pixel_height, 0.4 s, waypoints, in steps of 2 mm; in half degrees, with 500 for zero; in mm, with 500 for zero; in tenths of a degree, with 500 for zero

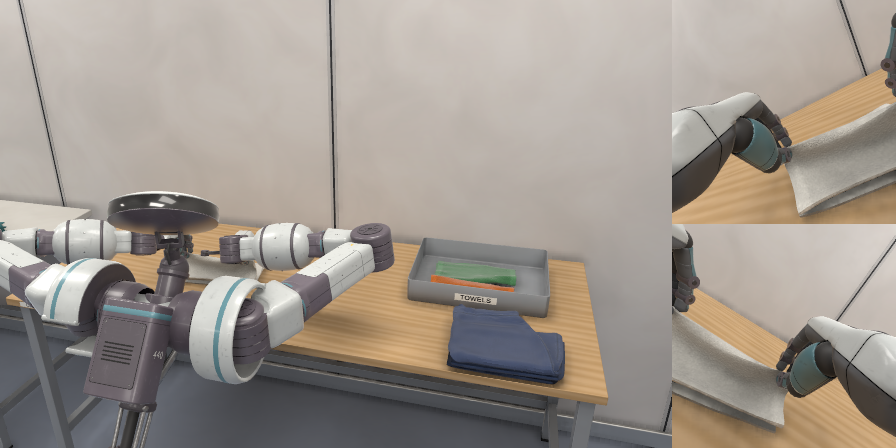R -329 910 1823, 2 87 48, 15 -48 86, 1, tips 22 48 152, 30 70 154, 6 70 154. L -551 904 1873, 16 87 46, -15 49 -86, 0, tips 23 -49 151, 30 -70 154, 6 -70 154. Base. Camera 1799, -1 40 92, 100 2 0

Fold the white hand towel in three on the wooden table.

R247259440505500499499t500508497i499492497m500497499 L187252443506501500500t500492497i500508497m500503498 B500500500
